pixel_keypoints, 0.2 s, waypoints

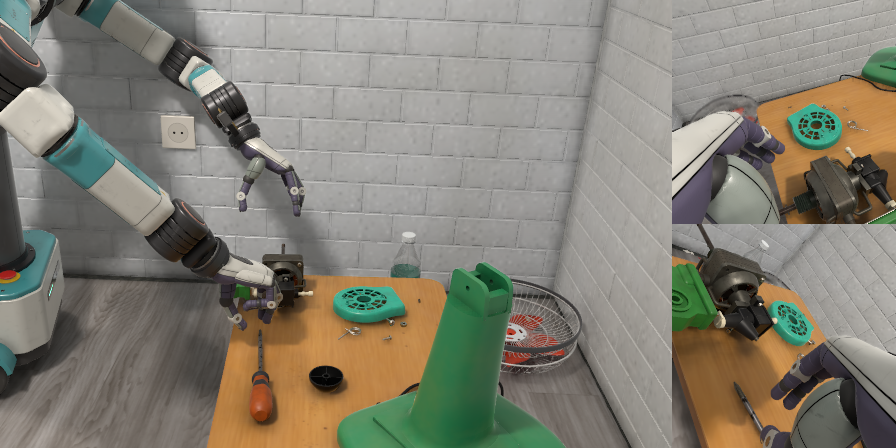R -137 155 1160, 9 93 37, 85 -26 46, 24, tips 15 28 122, 23 67 123, 6 67 123, -9 31 78, -19 32 71. L -125 -32 1347, -8 100 -6, -99 -8 -9, 88, tips 15 4 122, 21 -98 120, 4 -99 123, -13 -100 119, -28 -98 101. Camera 951, 4 -91 -41

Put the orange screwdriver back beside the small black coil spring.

R414553492409656495433650486t500500500i500499500m500499500r501500500l500501500 L439381500406470500462477500t500499500i500500500m500500500r501499500l500501501
